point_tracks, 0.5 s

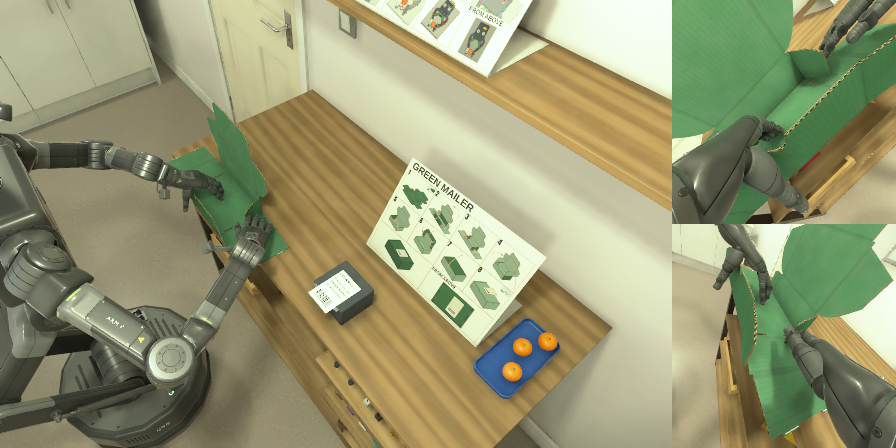R -257 78 1361, -14 48 86, 5 -87 49, 29, tips 55 104 74, 27 143 97, 5 153 102, -18 145 97, -40 123 85. L -422 -69 1476, 5 61 79, -91 36 -22, 96, tips 15 12 123, 21 -104 125, 4 -107 125, -12 -106 121, -27 -101 104. Base. Camera 1932, 0 -63 -78
0: (246.7, 230.2, 1.258)
1: (246.5, 256.9, 1.349)
2: (248.9, 242.0, 1.373)
3: (0.055, 0.104, 0.074)
4: (0.027, 0.143, 0.097)
5: (0.005, 0.153, 0.102)
6: (-0.018, 0.145, 0.097)
7: (-0.040, 0.123, 0.085)
10: (191.5, 175.2, 1.381)
11: (184.6, 207.7, 1.463)
12: (220.0, 195.1, 1.489)
13: (0.015, 0.012, 0.123)
14: (0.021, -0.104, 0.125)
15: (0.004, -0.107, 0.125)
16: (-0.012, -0.106, 0.121)
17: (-0.027, -0.101, 0.104)
base: (0.000, 0.000, 0.000)

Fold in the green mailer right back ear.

0: (235.2, 221.6, 1.270)
1: (235.8, 248.4, 1.362)
2: (239.3, 233.7, 1.386)
4: (0.028, 0.143, 0.097)
5: (0.004, 0.153, 0.103)
10: (193.5, 177.1, 1.391)
11: (184.4, 209.3, 1.469)
12: (220.0, 197.9, 1.499)
14: (0.021, -0.106, 0.125)
15: (0.004, -0.104, 0.126)
17: (-0.028, -0.103, 0.103)
